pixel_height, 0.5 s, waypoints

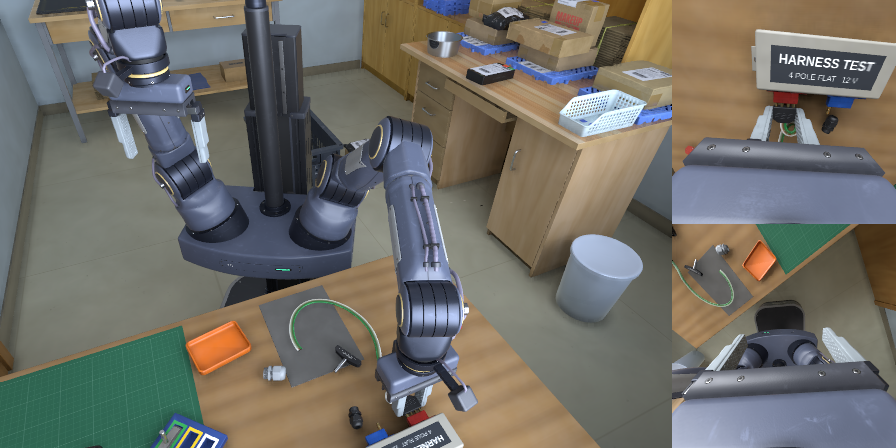R -270 359 631, 0 100 0, -100 0 10, 110. L 122 658 371, 0 100 0, -91 0 -40, 31. Base. Camera 697, 1 63 78, 100 -1 0

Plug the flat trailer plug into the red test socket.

R166150338 L412408040497500499470 B500500500
